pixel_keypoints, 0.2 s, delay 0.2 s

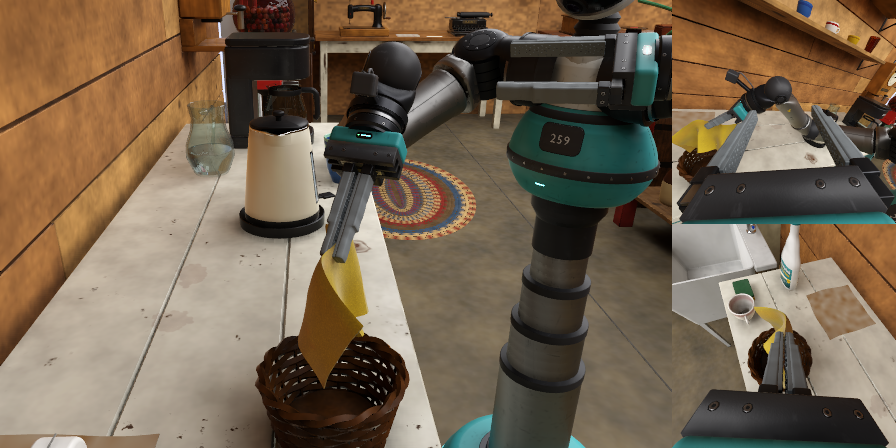R -1 26 624, -29 90 -34, -92 -16 36, 2. L 198 -171 657, -91 -10 40, 36 -68 64, 80. Camera 507, 0 -92 -40

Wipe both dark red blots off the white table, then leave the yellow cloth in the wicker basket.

R527462528509615538487607540 L797267500
